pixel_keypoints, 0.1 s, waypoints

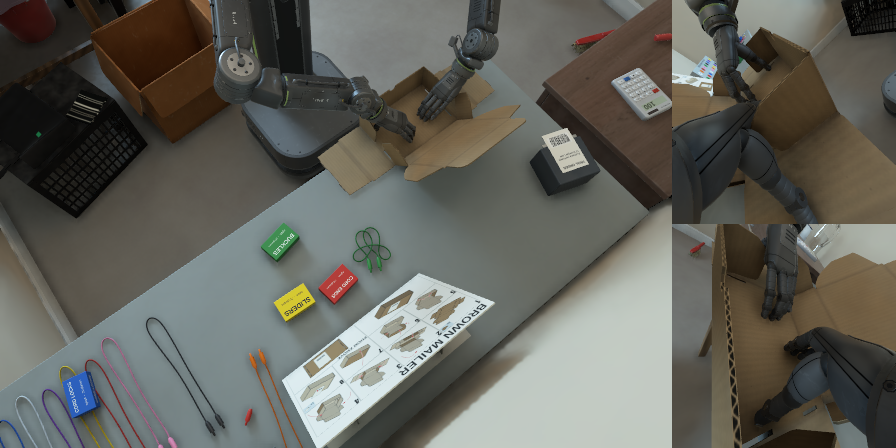R 156 -257 1310, 2 34 94, 100 6 -4, 81, tips 13 -10 103, 17 88 105, 3 90 105, -10 90 102, -24 87 86. L 291 -348 1361, 0 37 93, 76 -61 23, 81, tips 11 32 89, 17 -111 89, 3 -113 89, -11 -111 88, -26 -105 71. Base. Camera 1939, 1 -33 -94

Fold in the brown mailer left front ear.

R559327505536361505572364505t500502501i500501500m500499501r500500500l500501499 L610272487612301488589326490t501487509i500508505m501507504r500507505l501504504 B500500500
